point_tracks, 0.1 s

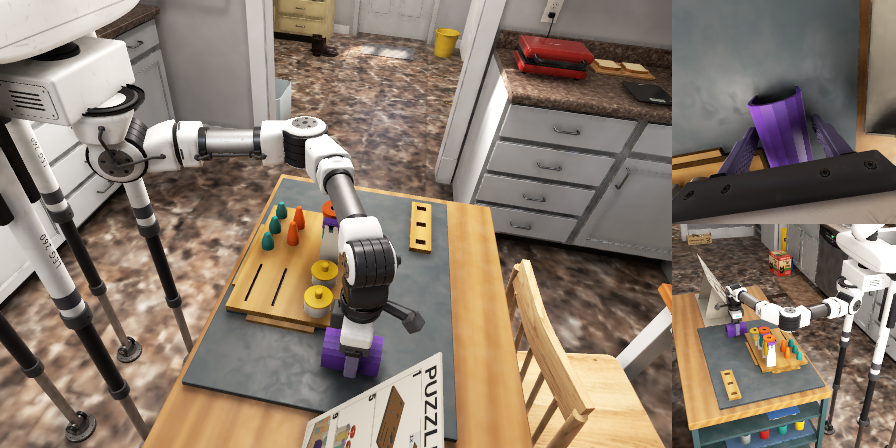R 31 222 714, -7 75 65, -16 64 -75, 73. Base. Camera 672, 7 -75 -66
0: (359.9, 306.8, 0.636)
1: (355.5, 326.7, 0.750)
2: (348.8, 372.9, 0.679)
base: (0.000, 0.000, 0.000)

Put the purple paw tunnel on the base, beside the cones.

0: (359.7, 306.7, 0.636)
1: (354.0, 335.8, 0.734)
2: (350.2, 362.1, 0.694)
